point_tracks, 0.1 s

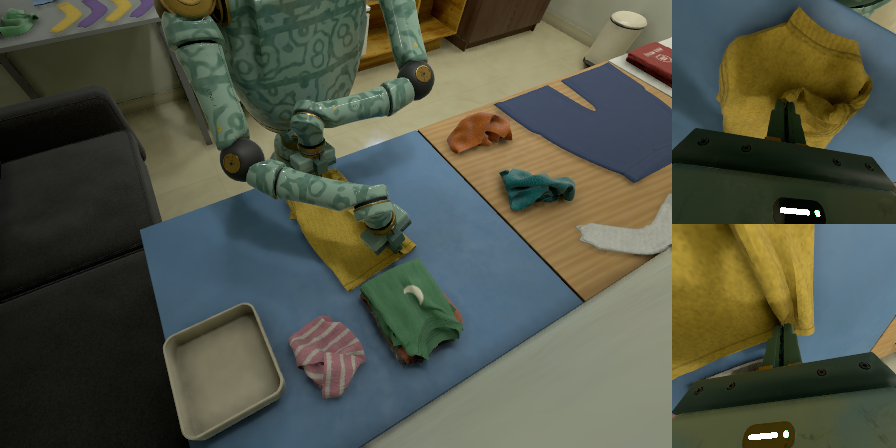R 151 59 831, 39 48 79, 72 -69 7, 2. L -54 -100 921, 5 69 73, 82 -44 36, 2. Base. Camera 746, 2 -56 -83
0: (381.9, 223.4, 0.737)
1: (391.7, 249.3, 0.831)
2: (398.0, 243.1, 0.832)
10: (311.4, 150.8, 0.834)
11: (319.0, 185.5, 0.925)
12: (312.3, 188.7, 0.917)
base: (0.000, 0.000, 0.000)

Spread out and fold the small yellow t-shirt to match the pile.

0: (380.8, 224.4, 0.737)
1: (391.2, 249.7, 0.831)
2: (397.7, 243.3, 0.832)
10: (309.2, 151.1, 0.834)
11: (316.5, 186.0, 0.925)
12: (309.3, 189.2, 0.916)
base: (0.000, 0.000, 0.001)
